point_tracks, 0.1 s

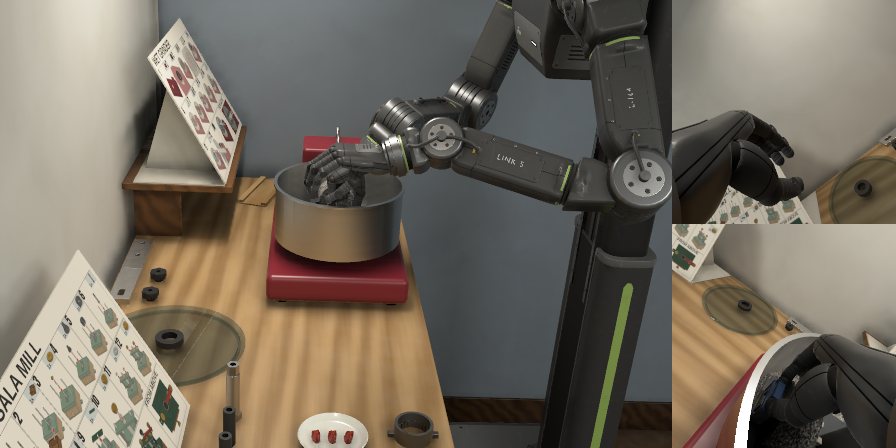R 13 -20 1585, -6 97 22, -99 -3 -12, 8, tips 13 24 104, 13 52 106, 5 38 52, -9 36 47, -18 35 43. L -23 -53 1333, -61 73 30, 79 55 27, 22, tips 12 -22 104, 18 -57 106, 3 -57 106, -11 -58 102, -23 -59 92. Base. Camera 795, 5 -91 -40
0: (346.0, 148.8, 1.559)
1: (349.5, 212.8, 1.587)
2: (334.7, 212.3, 1.583)
3: (0.013, 0.024, 0.104)
4: (0.013, 0.052, 0.106)
5: (0.005, 0.038, 0.052)
6: (-0.009, 0.036, 0.047)
7: (-0.018, 0.035, 0.043)
10: (367.9, 131.3, 1.297)
11: (330.9, 197.1, 1.339)
12: (309.5, 182.0, 1.328)
13: (0.012, -0.022, 0.104)
14: (0.018, -0.057, 0.106)
15: (0.003, -0.057, 0.106)
16: (-0.011, -0.058, 0.102)
17: (-0.023, -0.059, 0.092)
base: (0.000, 0.000, 0.000)

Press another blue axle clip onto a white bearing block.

0: (345.6, 150.1, 1.560)
1: (347.0, 214.0, 1.587)
2: (336.4, 213.7, 1.585)
3: (0.014, 0.039, 0.100)
4: (0.016, 0.037, 0.100)
6: (-0.009, 0.036, 0.046)
7: (-0.018, 0.034, 0.043)
10: (367.9, 131.4, 1.298)
11: (330.8, 197.1, 1.339)
12: (309.5, 182.0, 1.328)
14: (0.018, -0.056, 0.106)
